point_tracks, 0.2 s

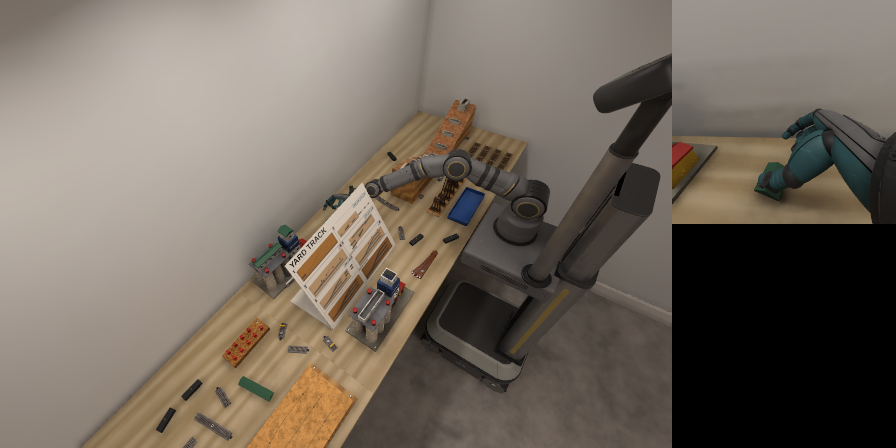R -25 -47 1397, -53 81 25, -61 -57 55, 38, tips 13 4 104, 13 74 105, 5 37 62. Base. Camera 1091, -8 -65 -76
0: (344.7, 187.4, 1.367)
1: (333.3, 215.6, 1.381)
2: (324.9, 207.8, 1.413)
3: (0.013, 0.004, 0.104)
4: (0.013, 0.074, 0.105)
5: (0.005, 0.037, 0.062)
base: (0.000, 0.000, 0.000)

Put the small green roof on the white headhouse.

0: (344.8, 189.6, 1.372)
1: (333.4, 217.7, 1.385)
2: (325.0, 210.0, 1.417)
5: (0.005, 0.036, 0.063)
